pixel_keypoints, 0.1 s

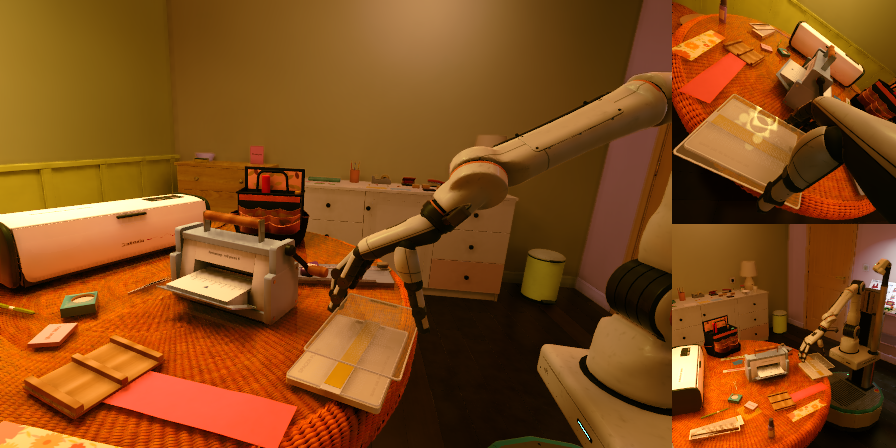R 75 162 617, -10 98 15, -92 -14 37, 136, tips 21 -17 175, 30 149 177, 6 147 178, -17 150 173, -39 141 149. Base. Camera 363, 5 -97 -24

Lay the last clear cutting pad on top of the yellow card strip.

R547535501581646503503616498t500534506i499481505m499491501r500496501l500500500 B500500500
